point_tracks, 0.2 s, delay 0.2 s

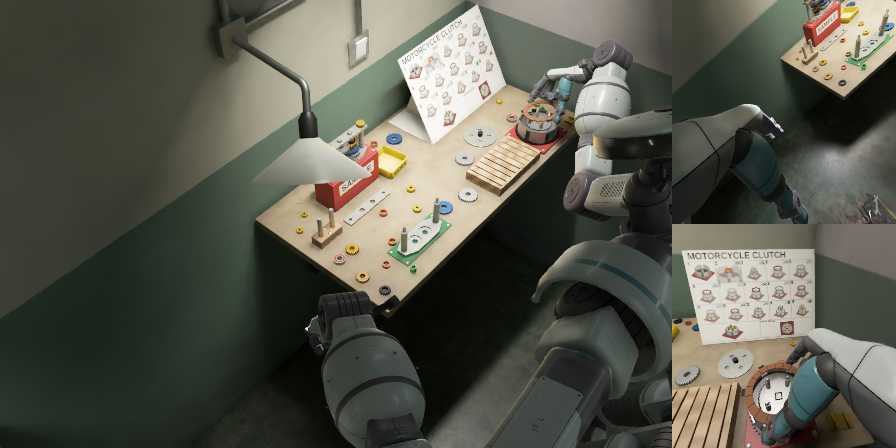R 655 -365 2098, -35 81 46, -40 -58 71, 77, tips 22 -9 153, 22 122 155, 9 54 85. L 15 282 1370, 21 80 56, 56 38 -74, 119, tips 22 14 152, 30 -130 154, 6 -130 154. Base. Camera 1428, -6 -68 -73
0: (563.0, 71.6, 2.043)
1: (553.1, 113.7, 2.064)
2: (534.0, 99.7, 2.132)
3: (0.022, -0.009, 0.153)
4: (0.022, 0.122, 0.155)
5: (0.009, 0.054, 0.085)
10: (329.8, 318.5, 1.302)
11: (362.2, 379.2, 1.318)
12: (323.8, 343.3, 1.421)
13: (0.022, 0.014, 0.152)
14: (0.030, -0.130, 0.154)
15: (0.006, -0.130, 0.154)
base: (0.000, 0.000, 0.000)

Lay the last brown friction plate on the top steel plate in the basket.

0: (562.9, 72.4, 2.046)
1: (551.4, 113.4, 2.072)
2: (535.3, 101.5, 2.131)
3: (0.022, -0.004, 0.154)
4: (0.022, 0.116, 0.156)
10: (329.9, 318.4, 1.302)
11: (362.3, 379.1, 1.318)
12: (323.9, 343.2, 1.421)
